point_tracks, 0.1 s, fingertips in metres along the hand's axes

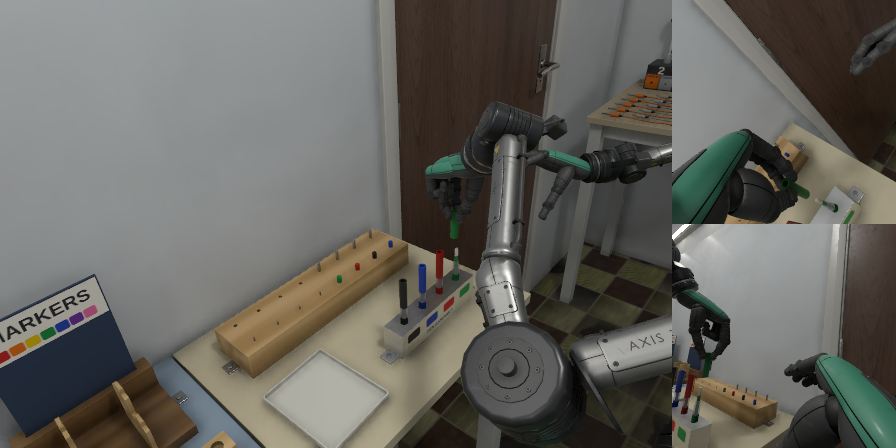R 371 -63 958, -73 69 1, -69 -73 -2, 96, tips 15 -12 123, 21 106 124, 4 106 125, -13 107 122, -28 104 102. L 204 -20 821, 3 83 56, 39 50 -77, 3, tips 15 -38 125, 24 -56 126, 6 -56 125, -10 -42 57, -22 -41 52. Base. Camera 610, -10 -86 -51
0: (567.3, 149.4, 0.956)
1: (542.7, 212.6, 0.959)
2: (502.8, 170.0, 0.957)
3 thumb: (0.015, -0.012, 0.123)
4 index: (0.021, 0.106, 0.124)
5 middle: (0.004, 0.106, 0.125)
6 ring: (-0.013, 0.107, 0.122)
7 little: (-0.028, 0.104, 0.102)
10: (463.9, 146.4, 0.755)
11: (459.6, 214.8, 0.812)
12: (451.5, 208.1, 0.830)
13 thumb: (0.015, -0.038, 0.125)
14 index: (0.024, -0.056, 0.126)
15 middle: (0.006, -0.056, 0.125)
16 ring: (-0.010, -0.042, 0.057)
17 little: (-0.022, -0.041, 0.052)
base: (0.000, 0.000, 0.000)

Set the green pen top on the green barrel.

0: (567.0, 149.5, 0.956)
1: (542.5, 212.7, 0.959)
2: (502.6, 170.1, 0.957)
10: (467.4, 152.5, 0.758)
11: (462.8, 219.8, 0.816)
12: (456.0, 214.0, 0.832)
13 thumb: (0.016, -0.046, 0.122)
14 index: (0.023, -0.051, 0.124)
15 middle: (0.006, -0.052, 0.124)
17 little: (-0.021, -0.041, 0.052)
